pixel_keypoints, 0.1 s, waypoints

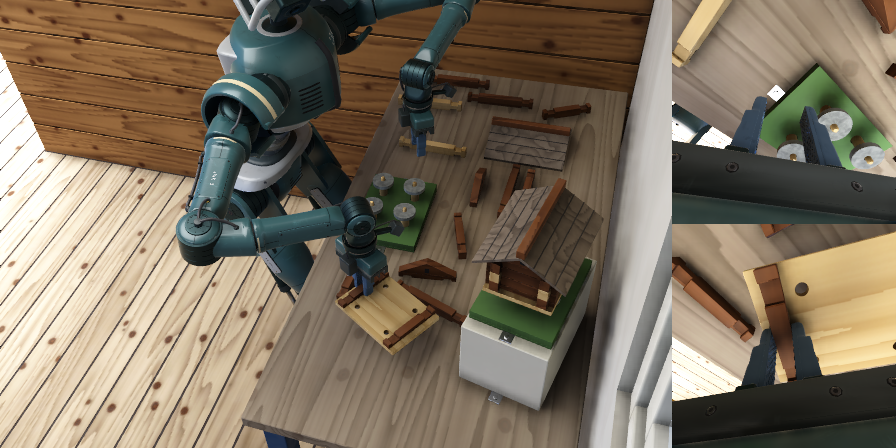R 59 131 1650, 8 70 71, 64 51 -58, 18. L 202 -192 1907, 8 70 71, 20 68 -70, 36. Base. Camera 1359, -8 -70 -71

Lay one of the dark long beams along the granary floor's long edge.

R522509516523562512529570518 L594305515596374514591353514 B500500500
